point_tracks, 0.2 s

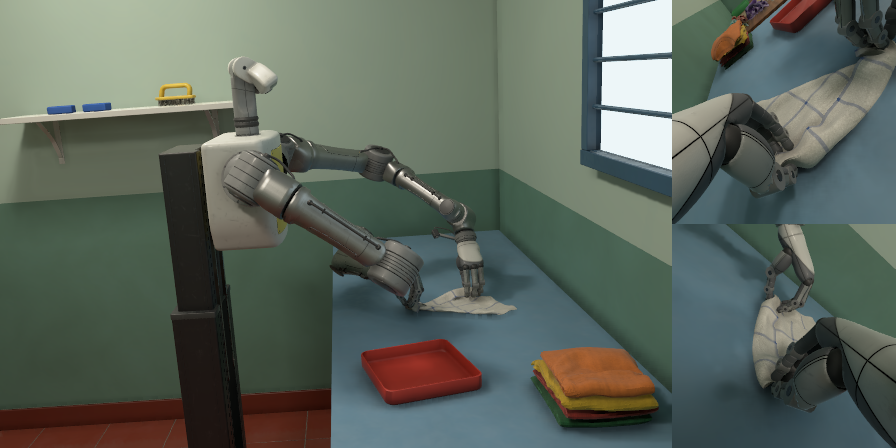R 205 221 1898, 18 96 23, 98 -19 5, 0, tips 18 44 133, 25 59 135, 7 62 135, -11 55 131. L 397 201 1983, 7 98 21, -8 -20 98, 19, tips 16 -36 132, 25 -70 134, 6 -73 134, -11 -70 131. Base. Camera 1482, -7 -97 -22
0: (399.6, 260.5, 1.870)
1: (402.7, 300.5, 1.898)
2: (409.5, 299.1, 1.899)
3: (0.018, 0.044, 0.133)
4: (0.025, 0.059, 0.135)
5: (0.007, 0.062, 0.135)
6: (-0.011, 0.055, 0.131)
10: (465.6, 251.4, 1.958)
11: (465.1, 288.1, 2.003)
12: (468.7, 292.0, 1.964)
13: (0.016, -0.036, 0.132)
14: (0.025, -0.070, 0.134)
15: (0.006, -0.073, 0.134)
16: (-0.011, -0.070, 0.131)
base: (0.000, 0.000, 0.000)

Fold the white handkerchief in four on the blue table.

0: (399.6, 260.5, 1.871)
1: (402.6, 300.5, 1.898)
2: (409.6, 299.1, 1.899)
3: (0.018, 0.052, 0.130)
4: (0.024, 0.054, 0.133)
5: (0.007, 0.060, 0.134)
6: (-0.011, 0.055, 0.132)
10: (465.6, 251.4, 1.959)
11: (465.3, 288.3, 2.000)
12: (468.5, 291.8, 1.966)
13: (0.015, -0.039, 0.132)
14: (0.025, -0.068, 0.134)
15: (0.006, -0.071, 0.134)
16: (-0.011, -0.068, 0.131)
